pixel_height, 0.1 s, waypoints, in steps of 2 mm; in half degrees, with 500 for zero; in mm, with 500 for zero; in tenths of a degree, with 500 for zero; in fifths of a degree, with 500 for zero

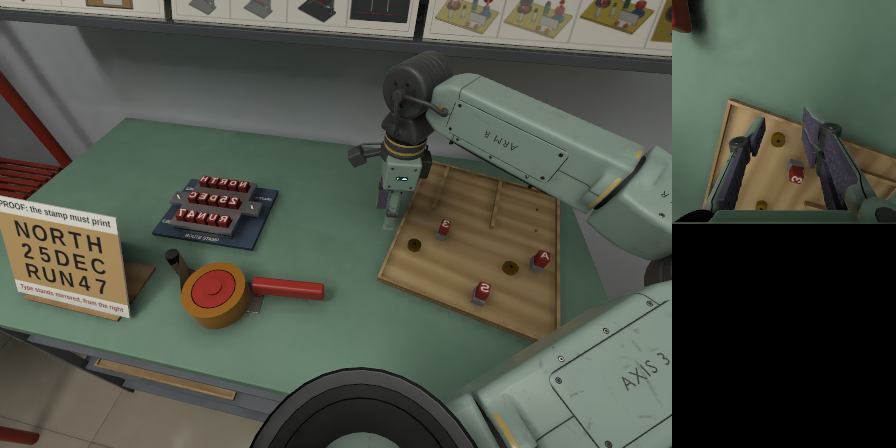R 101 436 404, -2 100 0, 8 0 100, 44. Base. Head 12 49. Camera 1336, 0 76 65, 100 0 0

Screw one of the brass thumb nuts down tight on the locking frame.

R420221444500497497501 B500500500 E502496
